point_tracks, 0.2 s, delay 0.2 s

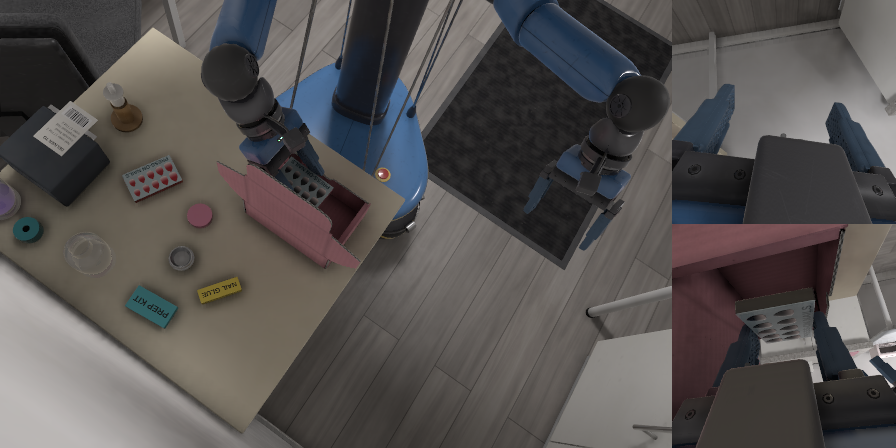R -55 -69 858, 40 61 68, 59 -74 32, 55. L 369 -3 858, -19 72 67, 70 58 -42, 94. Base. Camera 898, 12 -31 -94
0: (266.2, 127.6, 0.776)
1: (287.7, 197.6, 0.846)
2: (315.6, 164.9, 0.870)
10: (596.4, 163.3, 0.778)
11: (589.6, 241.7, 0.834)
12: (528.7, 202.0, 0.882)
base: (0.000, 0.000, 0.000)

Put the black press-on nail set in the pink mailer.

0: (285.3, 150.3, 0.773)
1: (307.2, 217.3, 0.845)
2: (332.6, 184.1, 0.868)
10: (596.4, 163.0, 0.778)
11: (589.5, 241.4, 0.834)
12: (528.7, 201.7, 0.882)
